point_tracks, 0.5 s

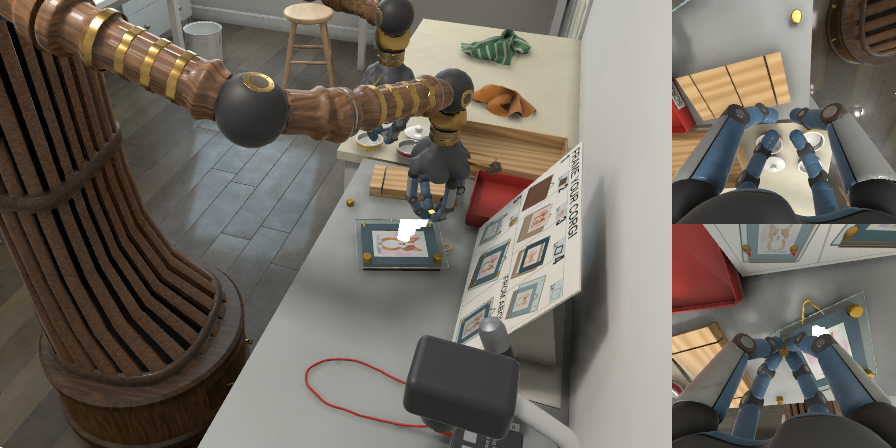R 210 -30 1241, -2 77 63, -95 19 -26, 12, tips 0 -15 179, 16 0 179, 0 17 179, -16 -1 179. L 116 -222 1381, -3 77 64, -93 22 -30, 30, tips 0 25 179, 25 0 179, 0 -25 178, -25 0 179. Base. Camera 822, 2 -77 -63
0: (438.8, 163.0, 1.165)
1: (438.1, 207.9, 1.245)
2: (424.7, 210.7, 1.237)
3: (0.000, -0.015, 0.179)
4: (0.016, 0.000, 0.179)
5: (0.000, 0.017, 0.179)
6: (-0.016, -0.001, 0.179)
10: (387.2, 85.4, 1.305)
11: (373.6, 132.9, 1.374)
12: (392.2, 129.4, 1.389)
13: (0.000, 0.025, 0.179)
14: (0.025, 0.000, 0.179)
15: (0.000, -0.025, 0.178)
16: (-0.025, 0.000, 0.179)
base: (0.000, 0.000, 0.000)

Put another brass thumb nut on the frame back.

0: (436.9, 171.3, 1.179)
1: (434.4, 216.2, 1.256)
2: (425.8, 217.3, 1.253)
3: (0.000, -0.006, 0.174)
4: (0.004, 0.001, 0.172)
5: (0.000, 0.003, 0.172)
6: (-0.003, -0.001, 0.172)
10: (387.1, 85.4, 1.305)
11: (373.5, 132.9, 1.373)
12: (392.2, 129.4, 1.389)
14: (0.024, 0.000, 0.179)
15: (0.000, -0.024, 0.179)
